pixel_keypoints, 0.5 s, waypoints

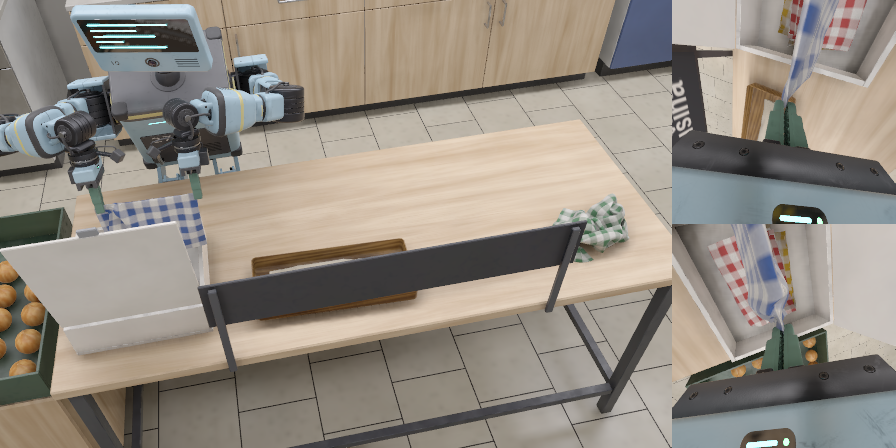R -589 -41 1584, 11 88 46, 17 44 -88, 3. L -352 -78 1611, 9 88 46, -17 -45 88, 3. Base. Camera 1386, -3 -70 -71

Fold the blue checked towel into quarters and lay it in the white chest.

R251408500266472498264476502 L352387500362449502362457498 B519448500
